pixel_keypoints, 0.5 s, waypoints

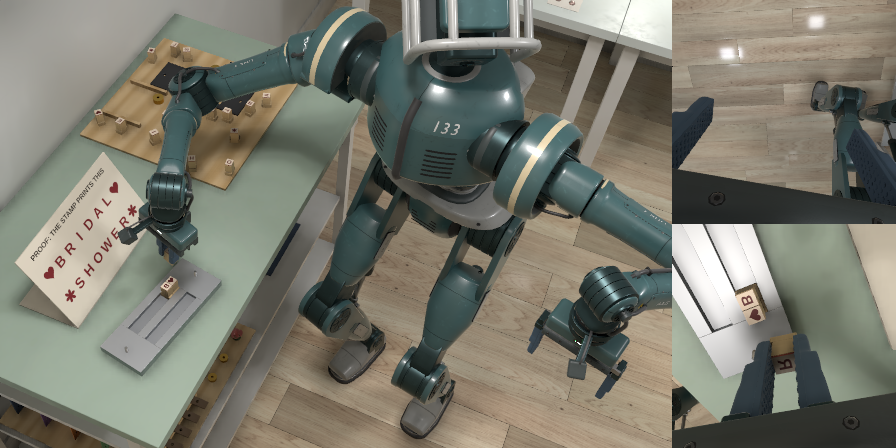R -327 57 1653, -15 55 82, -77 -59 26, 17. L 359 222 1311, -5 61 79, -78 -52 35, 110. Base. Camera 1456, 5 -61 -79

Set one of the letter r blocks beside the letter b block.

R321551492326602494318595491 L751652500 B500500500
